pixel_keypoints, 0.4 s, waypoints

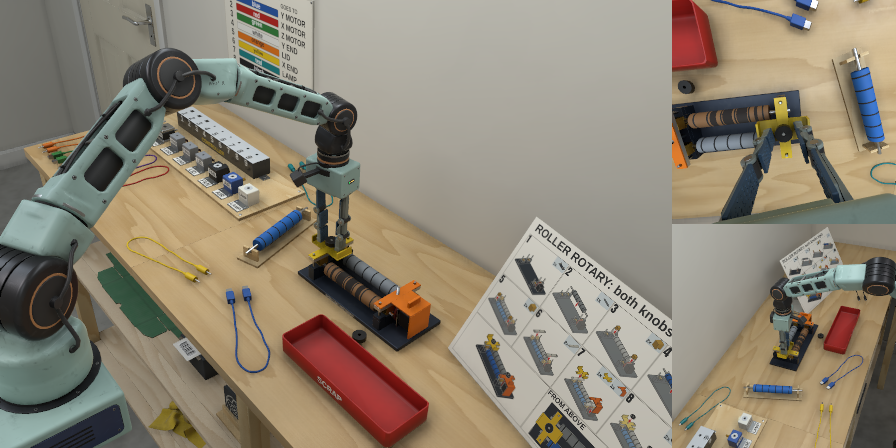R -10 25 1374, -2 83 56, -76 -38 53, 37. Base. Camera 888, 2 -83 -56

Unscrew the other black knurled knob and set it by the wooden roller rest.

R496444500498519507492514493 B500500500
